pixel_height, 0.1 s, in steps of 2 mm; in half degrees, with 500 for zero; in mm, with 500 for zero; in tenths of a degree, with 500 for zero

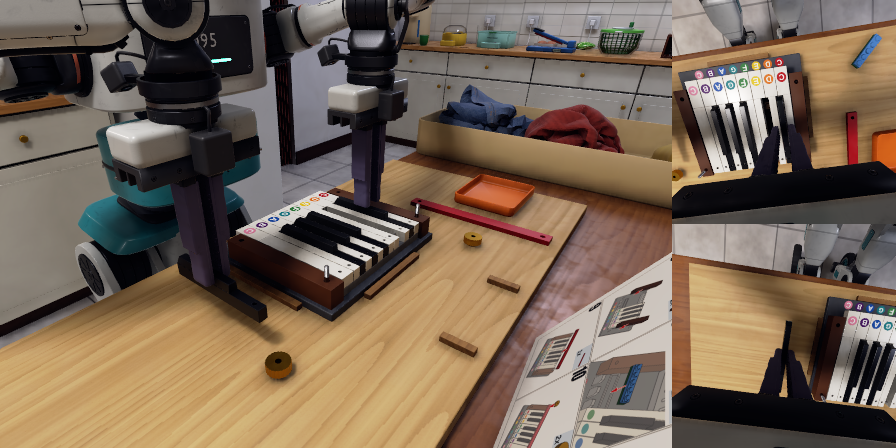R -137 255 384, 0 100 1, 63 0 78, 10. L 47 257 587, 1 100 0, 63 0 78, 16. Base. Camera 1145, 0 46 89, 100 0 0

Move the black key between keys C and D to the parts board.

R204288434499500501498 L366201438500500500500
